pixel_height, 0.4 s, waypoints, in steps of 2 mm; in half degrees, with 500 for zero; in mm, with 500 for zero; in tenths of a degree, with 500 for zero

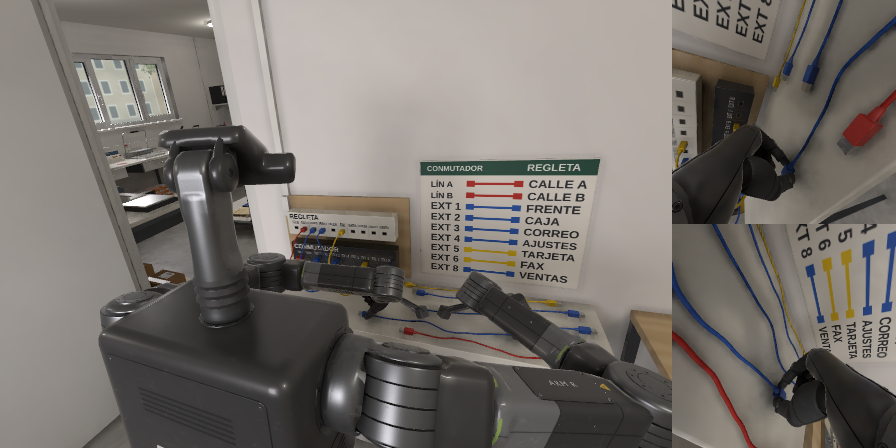R 385 591 677, 51 84 -20, 39 -2 92, 1, tips 15 36 124, 17 61 125, 6 43 74, -10 40 66, -21 39 59. L 35 591 809, -49 84 22, -40 1 -92, 2, tips 15 -36 125, 15 -61 126, 6 -44 74, -10 -40 66, -22 -39 59. Base. Camera 1456, -4 36 93, 99 10 0

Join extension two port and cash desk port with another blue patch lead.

R517326444499500501499t504528487i504470486m500500495r500500496l501501496 L369307442499500500498t501493498i501508497m500500495r500500495l502499495 B500500500
